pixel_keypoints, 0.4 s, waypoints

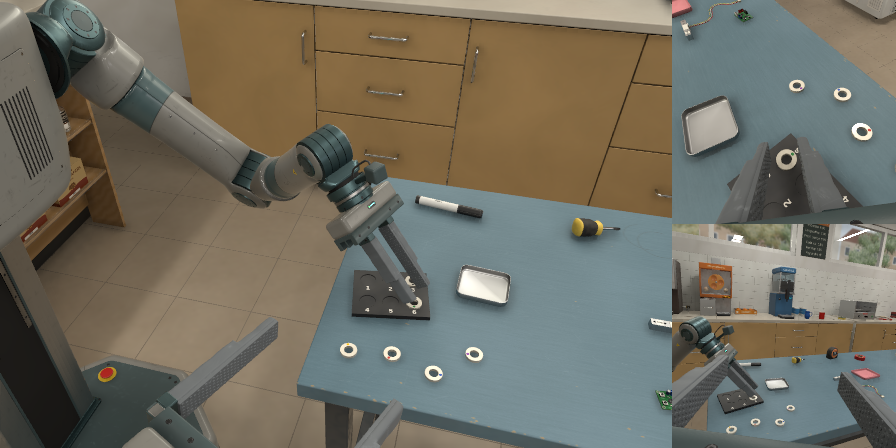R -11 134 504, 59 -45 67, 80 43 -42, 128. L 125 102 905, 55 82 12, -60 50 -62, 32. Camera 687, 0 -78 -62

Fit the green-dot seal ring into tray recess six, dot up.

R391863500426659500556793500 L517442475550549475568524476
